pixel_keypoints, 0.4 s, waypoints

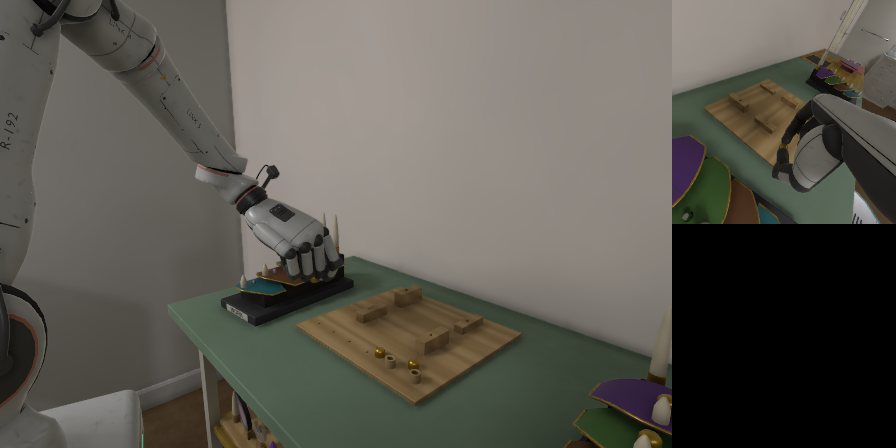R -42 116 801, 22 88 42, 82 7 -57, 2, tips 24 49 154, 26 81 156, 9 64 89, -15 60 80, -31 60 73. Camera 379, -1 -98 -22

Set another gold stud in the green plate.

R446473602455542597462543607t501510496i502491495m500500500r500500500l501500500
